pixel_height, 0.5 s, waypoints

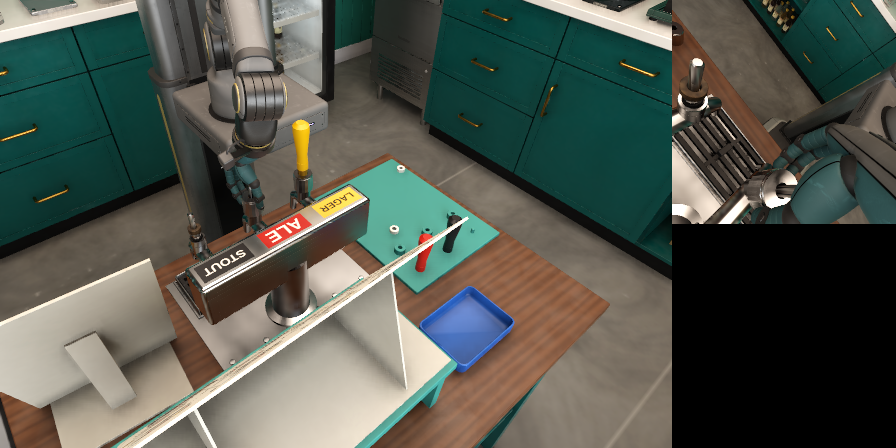R -139 540 599, 22 95 -22, -67 31 67, 37, tips 13 14 105, 20 64 106, 5 64 106. Base. Camera 747, 1 71 71, 100 -2 0

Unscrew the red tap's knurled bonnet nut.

R250199206500429500482t500508498i500494499m500494498 B500500500
